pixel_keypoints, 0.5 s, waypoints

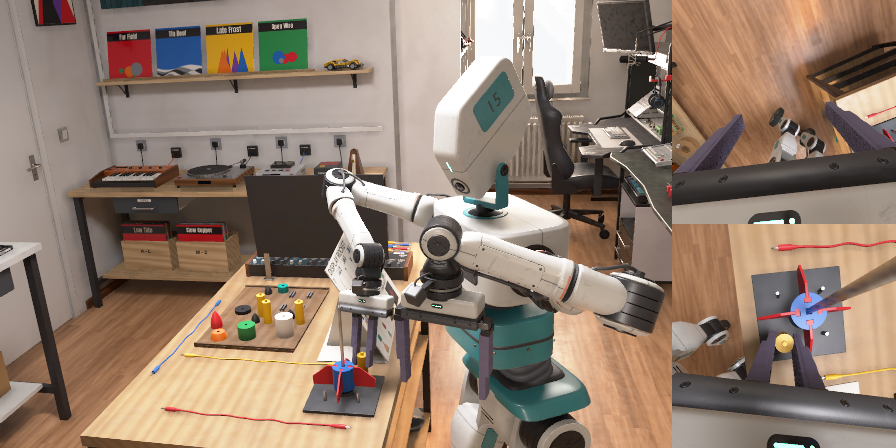R 65 335 1597, -6 100 7, -89 -8 45, 24. L 183 267 1107, 7 95 31, -87 -9 48, 128. Base. Camera 890, -7 -95 -31

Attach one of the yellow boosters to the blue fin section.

R528637503529710506522708499 L605638500
